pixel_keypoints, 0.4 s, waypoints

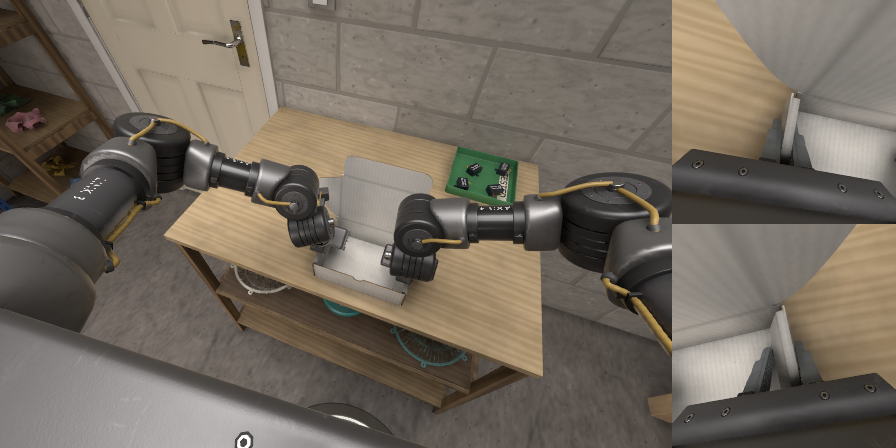R 172 99 740, 18 18 97, 93 29 -22, 31. L -11 35 787, 18 14 97, 93 29 -22, 9. Base. Head 15 52. Camera 666, 0 -61 -79

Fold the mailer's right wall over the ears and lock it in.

R579557488570557486578561496 L484514505499522505492518503 B500500500
